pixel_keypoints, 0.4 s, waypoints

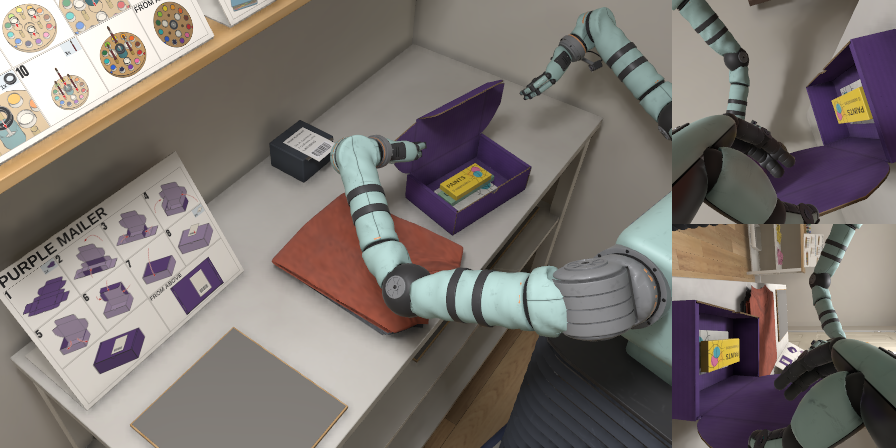R 453 -314 1594, -64 43 64, -39 53 -75, 39, tips 12 14 104, 18 65 105, 3 65 105. L 140 -157 1447, 5 -20 98, -100 7 7, 36, tips 13 -15 105, 18 -63 105, 3 -64 105. Base. Camera 1140, 0 -69 -72

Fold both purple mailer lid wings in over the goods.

R730253513682281500682297504t500501500i500498500m500498500 L567398500549391500578387500t500500500i500500500m500500500 B500501500
